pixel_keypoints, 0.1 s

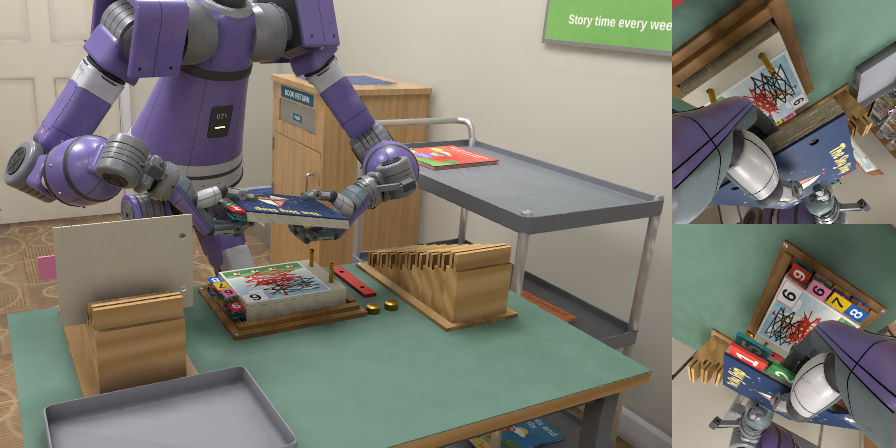R -145 -32 1177, 93 -18 33, 6 94 35, 14, tips 15 36 123, 22 64 126, 4 66 124, -12 65 121. L -59 -23 1233, -79 -18 -58, 31 -94 -13, 36, tips 15 -21 125, 21 -72 125, 4 -73 125, -12 -73 122. Base. Camera 538, 4 -95 -31

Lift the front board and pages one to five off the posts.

R345489500414461502416478498t503525489i498480493m500494498r500497499 L518498500470459500461499500t500497500i500502500m500502500r500503500 B500500500
